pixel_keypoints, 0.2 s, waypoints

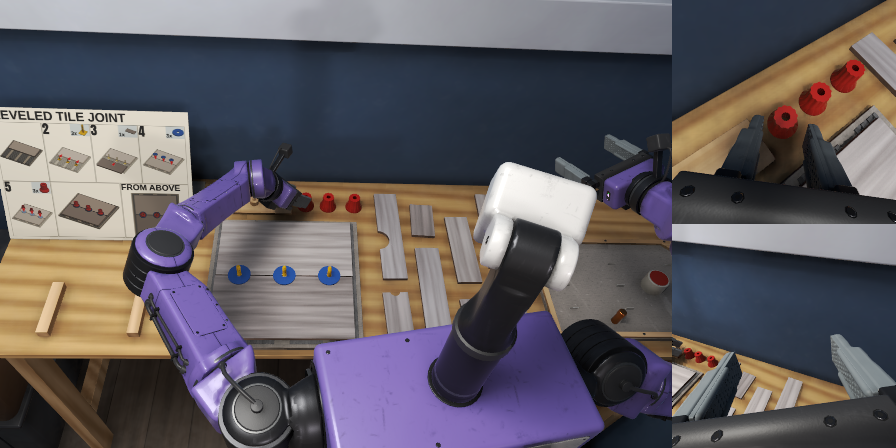R 447 -122 972, -35 -53 77, 90 -41 13, 94. L -93 -68 1315, 41 12 91, 72 57 -40, 43. Base. Camera 1048, 6 -62 -78

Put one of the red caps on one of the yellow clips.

R800445500 L442448520475470519458449519
